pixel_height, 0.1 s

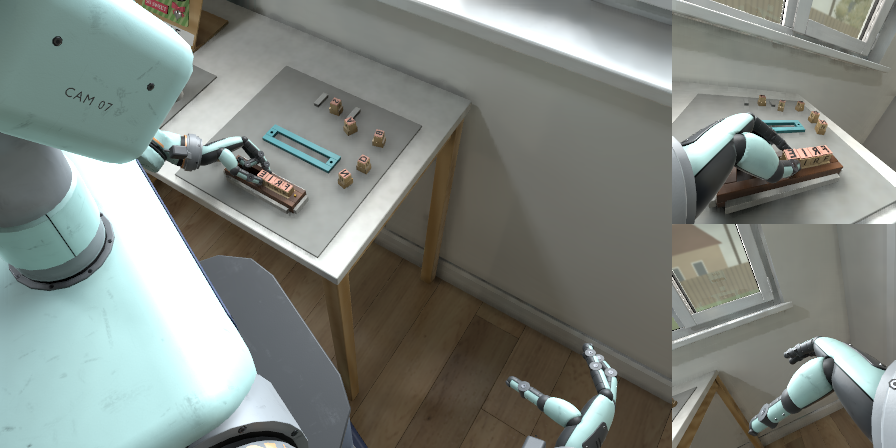R 216 669 223, -28 43 86, 94 -6 33, 81, tips 13 -10 103, 18 89 104, 3 90 105. L -184 798 635, 70 54 -46, -55 0 -84, 4, tips 13 -27 104, 13 -52 105, 6 -37 54. Base. Camera 832, -5 84 55, 100 6 0

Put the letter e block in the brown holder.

R552367164 L261174034500500500496t500494498i501507498m500500500
